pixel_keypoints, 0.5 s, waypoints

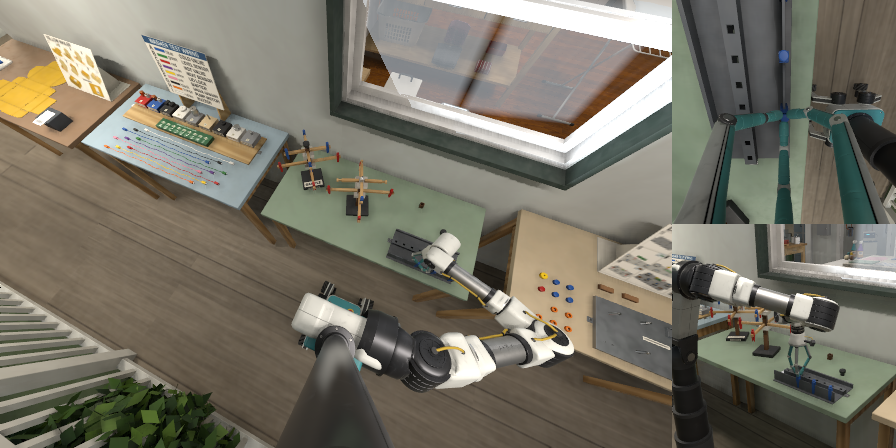R 413 193 1107, 0 38 92, -81 54 -22, 8, tips 0 -9 199, 10 6 199, -9 5 199. Base. Camera 1178, -1 -38 -92

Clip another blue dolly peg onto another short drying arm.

R596539435587548440585550443t500509497i486492494m514492494 B500500500
